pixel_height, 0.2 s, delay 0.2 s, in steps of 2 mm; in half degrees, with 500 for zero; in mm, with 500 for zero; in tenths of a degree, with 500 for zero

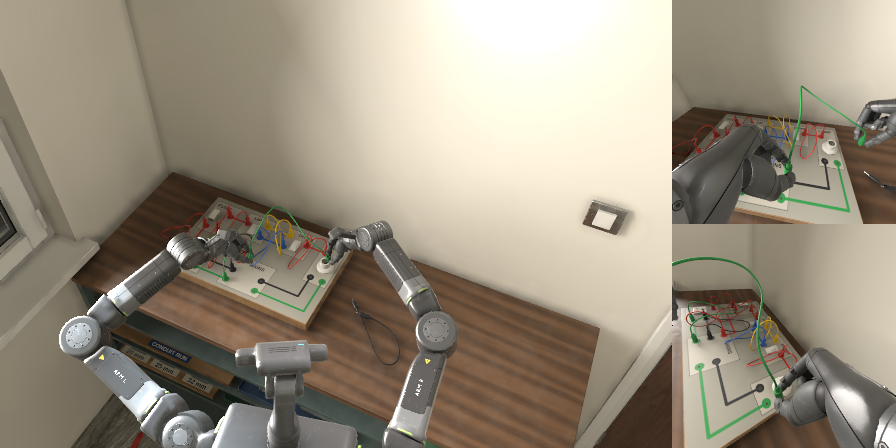R 6 1364 1128, -38 92 -13, -25 3 97, 2, tips 12 34 124, 16 57 126, 6 45 65, -10 43 58, -22 41 53. L -217 1321 1091, 62 78 -1, -1 0 -100, 1, tips 15 -35 124, 16 -58 126, 7 -45 63, -10 -43 56, -22 -42 51. Base. Camera 2364, 1 74 68, 100 -2 0

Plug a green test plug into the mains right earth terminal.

R326263481496526524498t501506498i501493498m500500499r500500500l500500500 L246261507500499498499t502487496i502512496m500500501r500500501l500501501 B500500500
